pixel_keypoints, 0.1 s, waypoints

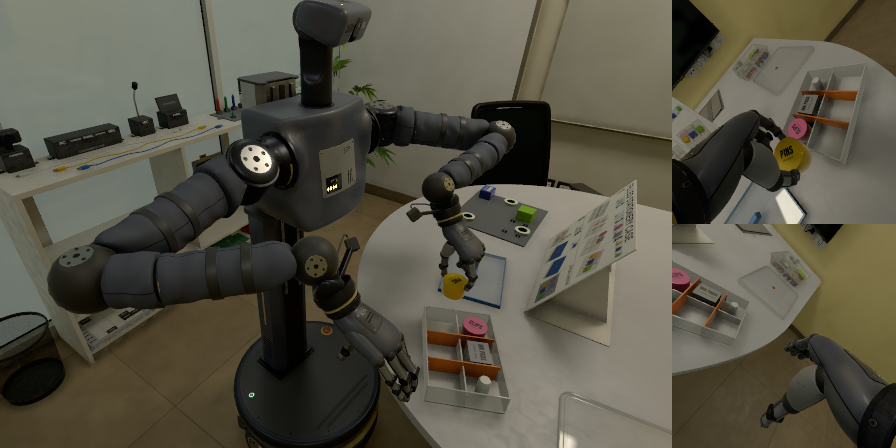R 64 238 633, -2 86 52, 90 24 -36, 96, tips 15 -12 123, 21 106 124, 4 106 125, -13 107 122, -28 104 102. L 286 131 912, -2 85 53, -63 -42 65, 33, tips 15 -13 125, 15 -78 125, 6 -45 62, -10 -43 56, -22 -42 51. Base. Camera 705, 2 -85 -52

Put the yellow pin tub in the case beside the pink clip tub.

R544633500 L620544456603601454617614463t501487499i501512499m500500500r500500500l500500500 B500500500
